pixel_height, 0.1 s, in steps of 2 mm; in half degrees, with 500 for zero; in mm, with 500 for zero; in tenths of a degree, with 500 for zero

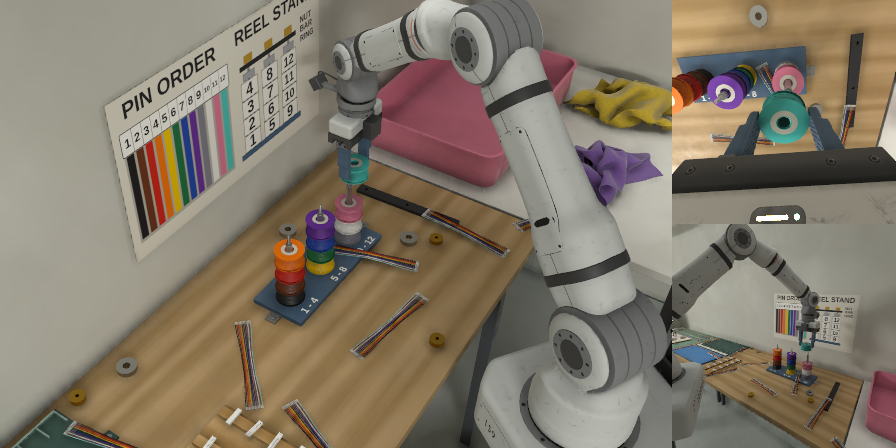R 46 907 1192, 0 100 -1, 54 0 84, 55. Base. Camera 1896, 1 66 75, 100 -1 0

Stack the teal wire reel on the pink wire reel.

R349160493501500500496 B500500500
